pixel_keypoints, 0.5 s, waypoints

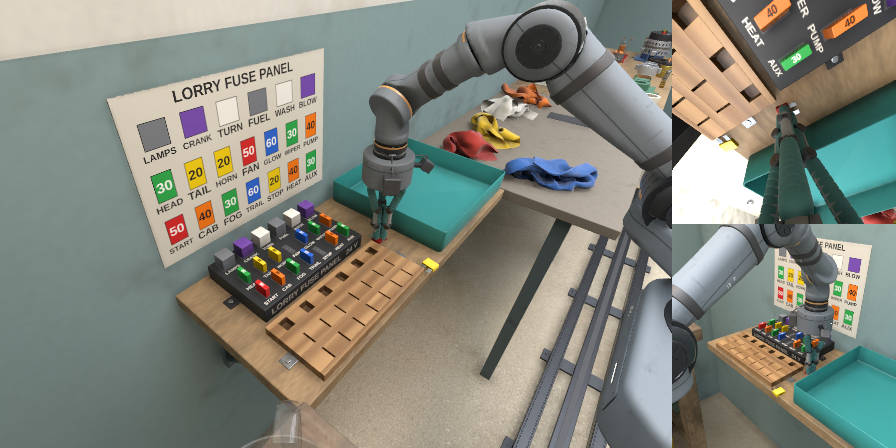R 98 20 834, -2 80 60, -87 -32 38, 2. Base. Camera 542, 3 -79 -61

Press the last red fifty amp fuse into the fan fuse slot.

R548446507545515508539512506 B500500500
